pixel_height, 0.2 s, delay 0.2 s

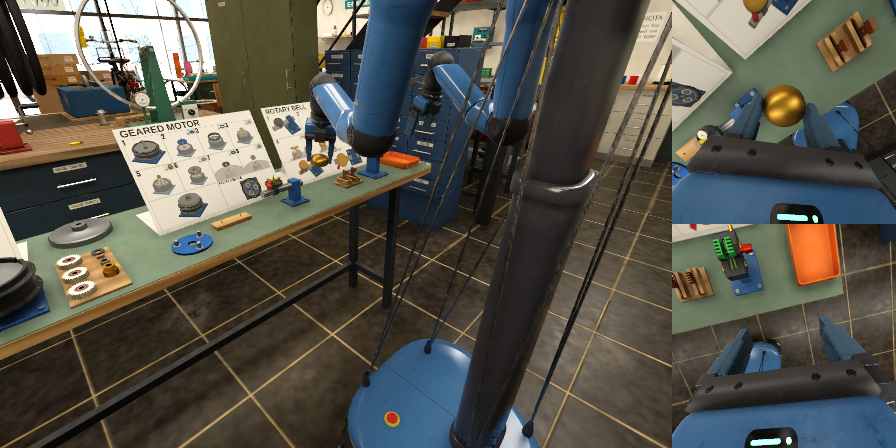R 290 247 1198, -14 93 34, 75 -13 65, 94. L -57 303 1044, -10 96 26, 99 11 -4, 58. Base. Camera 439, -1 46 89, 100 1 0

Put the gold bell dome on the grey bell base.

R417128192 L294145185503472496491 B500500500
